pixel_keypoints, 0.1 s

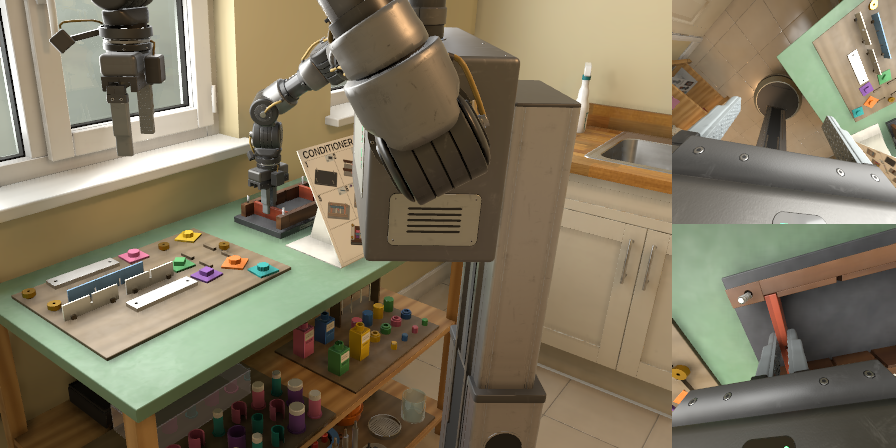R -184 -44 1766, -2 92 39, 63 -29 72, 11. L -286 -127 917, -2 92 38, -2 -38 92, 110. Base. Camera 693, 2 -92 -38

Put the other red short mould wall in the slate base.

R432414500428478498438473502 L293239500 B500500500
